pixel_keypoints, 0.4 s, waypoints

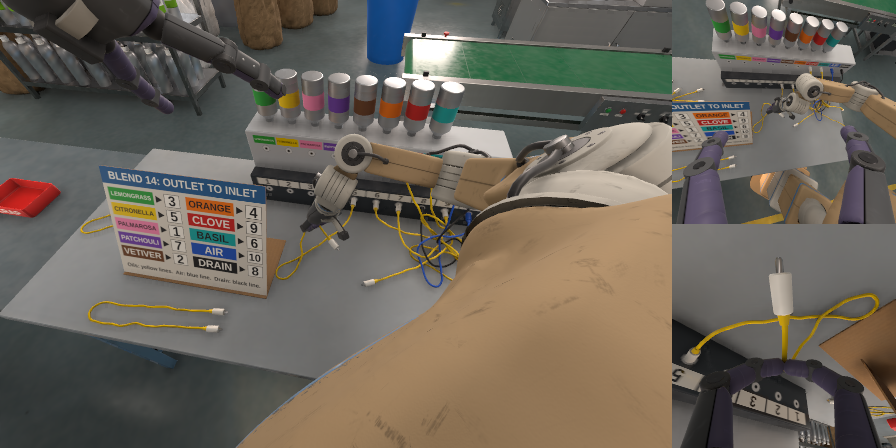R -48 3 754, -20 32 93, -84 42 -33, 0, tips 0 -8 130, 0 7 130. L -132 -137 294, 33 12 94, 94 3 -33, 126, tips 0 75 146, 0 -74 147. Base. Head -45 52. Camera 703, 0 -61 -79

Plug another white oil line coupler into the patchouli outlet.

R485554472486567476480570480t500518485i500473477 L240157498435294499326320499 B500500500
